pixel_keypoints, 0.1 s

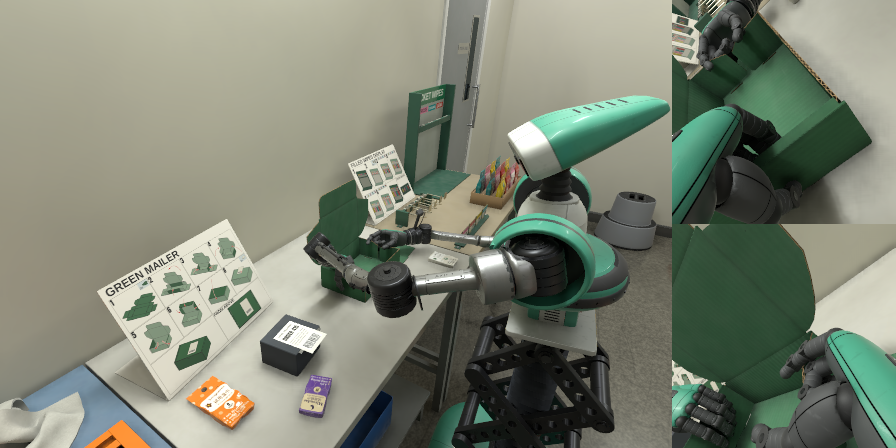R 149 79 1409, -58 42 -70, -82 -27 51, 33, tips 21 14 124, 17 81 126, 6 43 73, -10 41 65, -22 39 59. L 27 200 1254, 3 89 46, -61 38 -70, 16, tips 16 -34 122, 21 -65 125, 4 -65 124, -13 -64 122, -28 -66 110. Base. Camera 758, -1 -90 -43

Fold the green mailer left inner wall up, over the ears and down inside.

R555513503547538501532530505t494499500i499501500m500500499r500500500l500500500 L506543501505592506510587497t501489496i499508498m500504499r500503500l500503500 B500500500
